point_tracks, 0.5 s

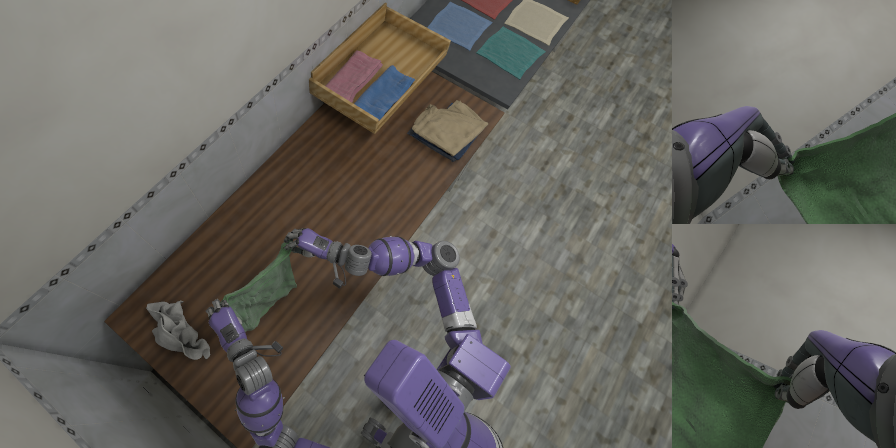R -146 69 1222, -76 10 64, -54 -64 -54, 0, tips 13 38 124, 22 48 125, 3 50 126, -13 47 122. L -309 223 1098, -42 -25 87, 39 82 43, 0, tips 13 -39 125, 22 -49 125, 6 -50 126, -12 -46 122. Base. Camera 1583, 2 -41 -91
0: (315.6, 242.9, 1.145)
1: (288.8, 247.6, 1.227)
2: (284.8, 243.6, 1.216)
3: (0.013, 0.038, 0.124)
4: (0.022, 0.048, 0.125)
5: (0.003, 0.050, 0.126)
6: (-0.013, 0.047, 0.122)
10: (230.7, 325.4, 0.994)
11: (223.8, 307.3, 1.103)
12: (220.1, 301.9, 1.094)
13: (0.013, -0.039, 0.125)
14: (0.022, -0.049, 0.125)
15: (0.006, -0.050, 0.126)
16: (-0.012, -0.046, 0.122)
base: (0.000, 0.000, 0.000)

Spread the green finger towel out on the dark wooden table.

0: (307.9, 230.7, 1.104)
1: (284.3, 235.8, 1.195)
2: (279.3, 232.8, 1.184)
3: (0.019, 0.069, 0.109)
4: (0.018, 0.030, 0.115)
5: (0.005, 0.040, 0.121)
10: (222.9, 327.0, 0.993)
11: (219.3, 307.7, 1.103)
12: (215.9, 302.0, 1.095)
13: (0.019, -0.074, 0.108)
14: (0.019, -0.030, 0.116)
15: (0.005, -0.039, 0.120)
16: (-0.012, -0.047, 0.122)
